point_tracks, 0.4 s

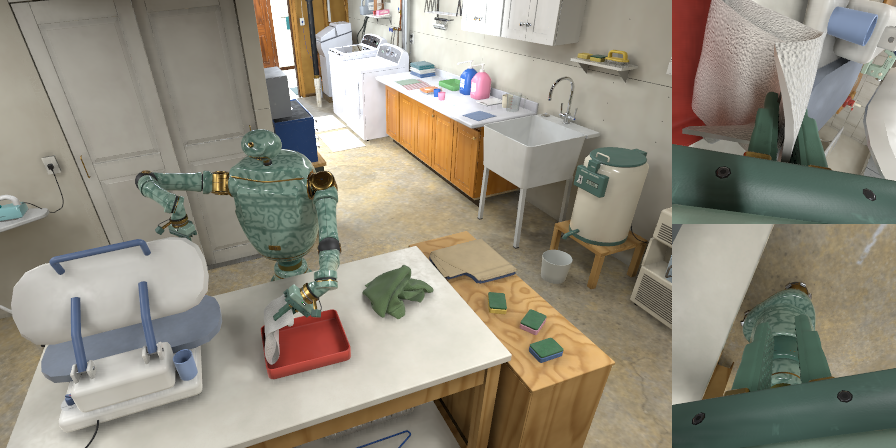R -604 102 1757, 8 85 52, -84 -22 49, 20. L -192 317 1447, -76 63 16, -61 -61 -50, 10. Base. Camera 1162, -8 -86 -51
0: (179.5, 223.0, 1.694)
1: (190.6, 249.3, 1.747)
2: (184.0, 246.8, 1.767)
10: (304.7, 295.7, 1.428)
11: (274.8, 314.8, 1.439)
12: (280.9, 319.3, 1.454)
base: (0.000, 0.000, 0.000)

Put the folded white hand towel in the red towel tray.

10: (309.7, 300.4, 1.441)
11: (281.6, 320.2, 1.458)
12: (285.7, 323.1, 1.468)
